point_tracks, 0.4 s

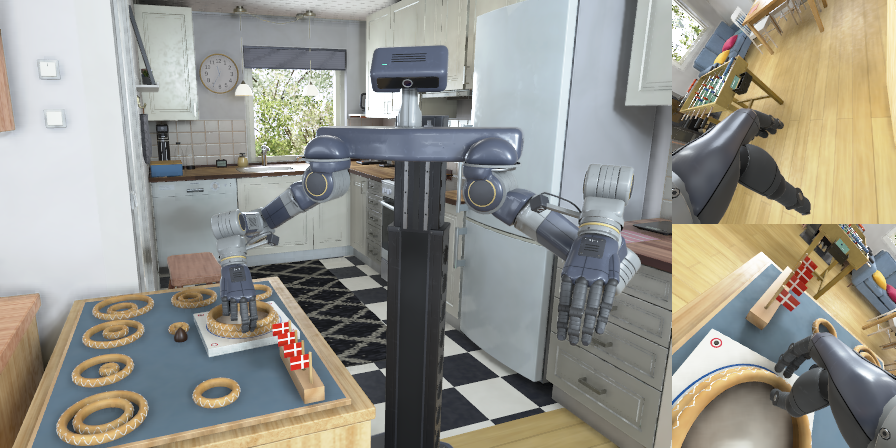R -210 232 1158, -2 95 31, 33 30 -89, 22, tips 15 28 125, 24 65 125, 6 66 125, -10 40 66, -21 40 59. L 381 155 793, 1 97 22, 57 -19 80, 96, tips 15 12 123, 21 -106 124, 4 -106 125, -13 -107 122, -28 -104 102. Base. Camera 547, -1 -97 -22
0: (243.4, 275.1, 1.120)
1: (243.8, 317.7, 1.177)
2: (246.9, 326.4, 1.139)
3: (0.015, 0.028, 0.125)
4: (0.024, 0.065, 0.125)
5: (0.006, 0.066, 0.125)
6: (-0.010, 0.040, 0.066)
7: (-0.021, 0.040, 0.059)
10: (580.3, 247.5, 0.766)
11: (578.5, 307.8, 0.839)
12: (565.4, 332.8, 0.746)
13: (0.015, 0.012, 0.123)
14: (0.021, -0.106, 0.124)
15: (0.004, -0.106, 0.125)
16: (-0.013, -0.107, 0.122)
17: (-0.028, -0.104, 0.102)
base: (0.000, 0.000, 0.000)

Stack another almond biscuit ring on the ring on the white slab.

0: (242.6, 274.3, 1.131)
1: (243.4, 319.4, 1.178)
2: (246.4, 326.6, 1.139)
10: (580.3, 247.7, 0.765)
11: (578.6, 307.9, 0.839)
12: (565.5, 333.0, 0.746)
